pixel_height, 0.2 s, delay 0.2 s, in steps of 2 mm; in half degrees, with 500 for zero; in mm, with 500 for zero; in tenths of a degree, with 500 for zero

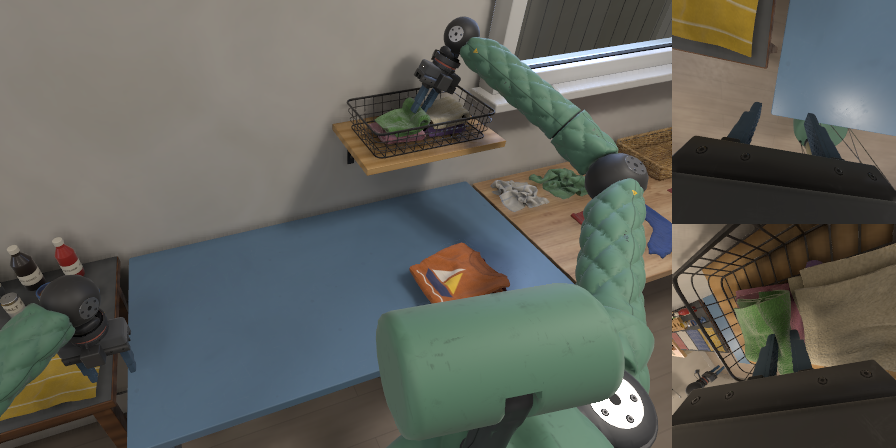R 223 528 1132, -43 90 -9, 86 44 25, 18. L -451 771 485, 0 100 0, 95 0 31, 61. Base. Camera 1714, -1 64 77, 100 1 0

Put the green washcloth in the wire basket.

R421106595500500500510 L112369471 B500500500
